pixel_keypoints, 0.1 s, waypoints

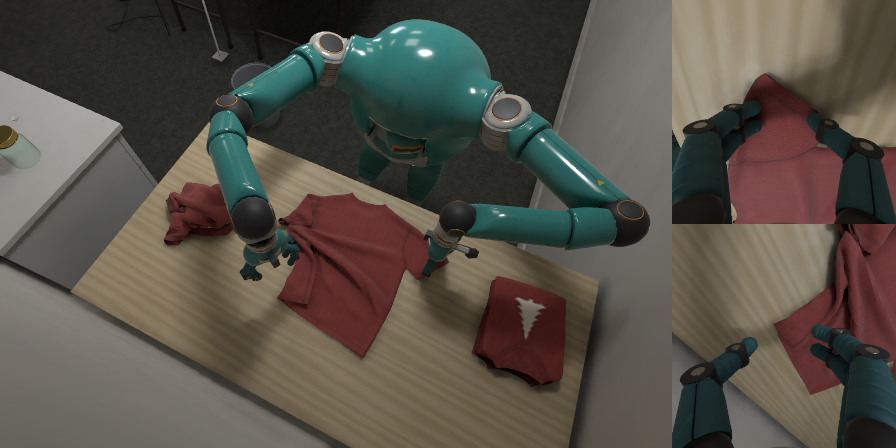R -139 94 855, 0 44 90, 82 -51 25, 59, tips 0 -39 145, 12 38 146, -12 38 147. L 245 93 998, -1 44 90, -45 80 -40, 51, tips 0 34 145, 12 -33 147, -12 -33 146. Base. Camera 950, 1 -44 -90

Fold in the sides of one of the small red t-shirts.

R428530500420577499454546501t500500500 L608518505591562506600532503t500500500i500500500m500500501 B513498500
